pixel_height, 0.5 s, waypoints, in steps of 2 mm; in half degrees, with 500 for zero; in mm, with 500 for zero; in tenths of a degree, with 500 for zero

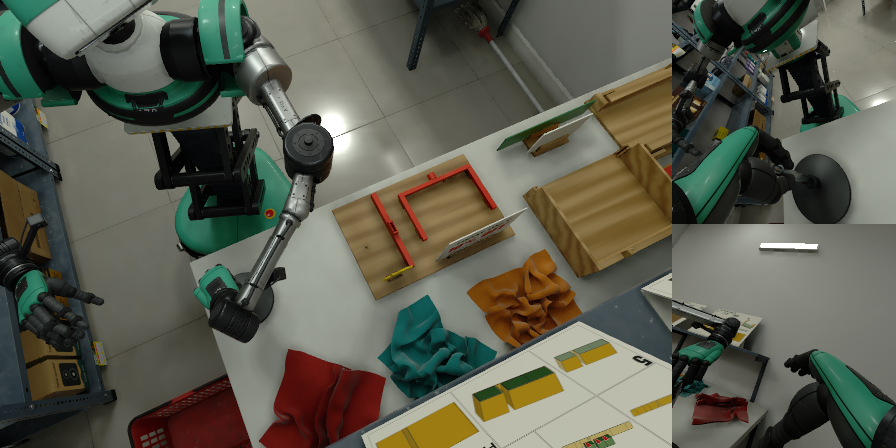R -469 747 82, 78 52 -35, 31 -80 -52, 96, tips 15 -12 123, 21 106 124, 4 106 125, -13 107 122, -28 104 102. L -222 835 145, 1 100 0, 68 -1 -73, 8, tips 15 -35 124, 23 -53 123, 5 -62 126, -10 -43 56, -22 -42 51. Base. Camera 1791, 0 94 33, 100 0 0

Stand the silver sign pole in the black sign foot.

R089313522500501501500t500500500i500500500m500500500r500500500 L232288476499410501521t500509500i501483502m500493500r500501504l500502503 B500500500
